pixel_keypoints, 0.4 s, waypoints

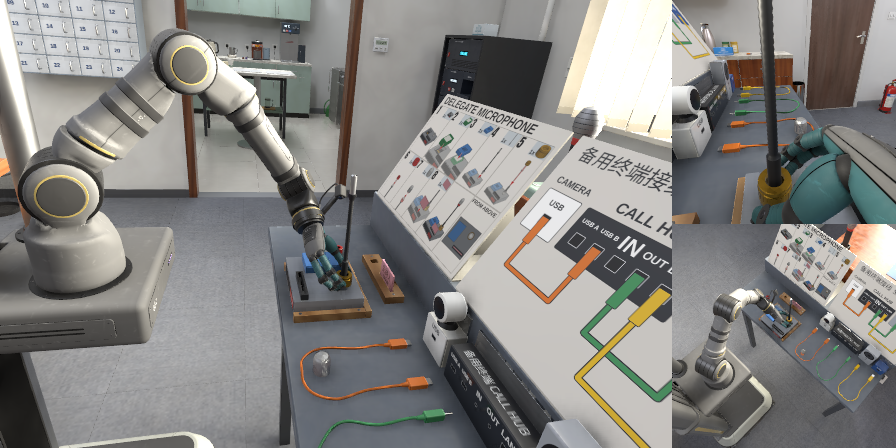R 12 100 758, 62 77 13, -29 38 -88, 42, tips 13 12 105, 20 67 105, 5 66 105. Base. Camera 1266, 8 -90 -42

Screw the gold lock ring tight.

R464533410494568491509591507t500500500i500499501m500500500 B500500500
